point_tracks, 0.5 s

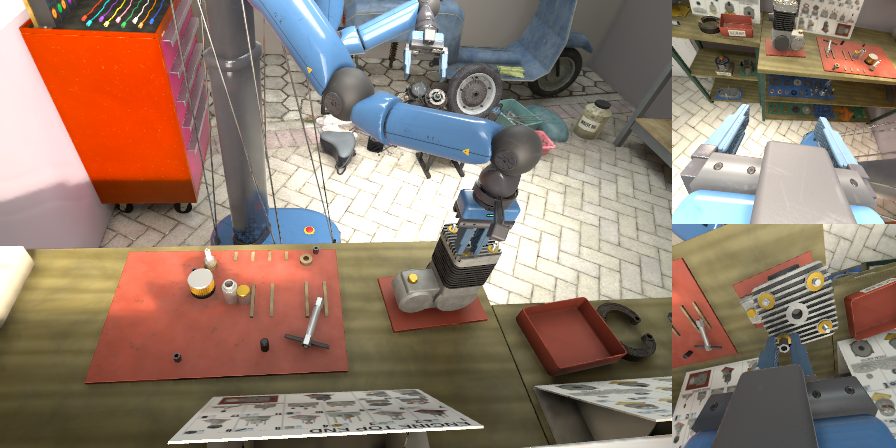R 253 41 770, -8 68 73, 100 5 6, 21. L 257 -434 1163, -8 98 -18, -100 -8 -3, 94. Base. Camera 803, 8 -68 -72
0: (489.4, 198.8, 0.682)
1: (456.6, 243.8, 0.768)
2: (477.4, 244.8, 0.771)
10: (425.1, 36.4, 1.185)
11: (404.1, 71.6, 1.161)
12: (443.0, 75.3, 1.165)
base: (0.000, 0.000, 0.000)

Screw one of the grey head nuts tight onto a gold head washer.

0: (489.1, 199.0, 0.683)
1: (461.8, 244.2, 0.769)
2: (472.0, 244.7, 0.770)
10: (425.0, 36.4, 1.185)
11: (404.1, 71.5, 1.161)
12: (443.0, 75.3, 1.165)
